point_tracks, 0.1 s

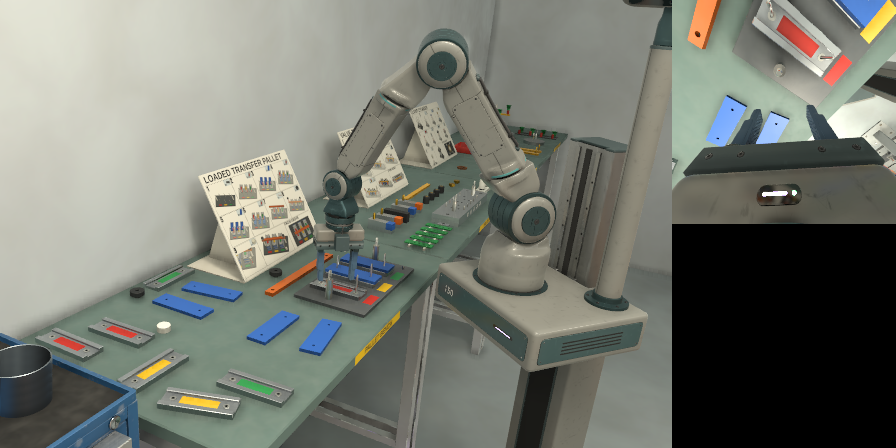R 0 119 1447, -7 94 34, 98 -1 21, 64. Base. Camera 691, 7 -94 -33
0: (338.3, 225.9, 1.406)
1: (317.4, 274.0, 1.438)
2: (352.1, 273.1, 1.456)
base: (0.000, 0.000, 0.000)

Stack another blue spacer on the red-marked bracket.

0: (332.9, 241.6, 1.357)
1: (311.5, 288.7, 1.400)
2: (348.0, 292.2, 1.395)
